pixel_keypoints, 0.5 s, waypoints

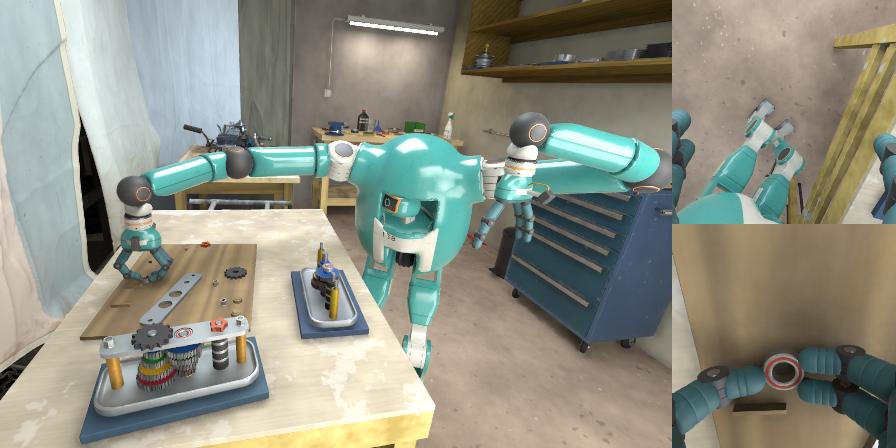R -486 143 900, -7 93 35, 98 1 19, 20, tips 0 -20 129, 12 17 130, -12 16 131. L 373 31 791, -7 93 36, -90 10 -43, 126, tips 0 75 145, 12 -74 147, -12 -74 147. Base. Camera 503, 7 -93 -36

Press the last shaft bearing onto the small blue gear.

R308507493308573495318572492t500509496i500492497m500494497
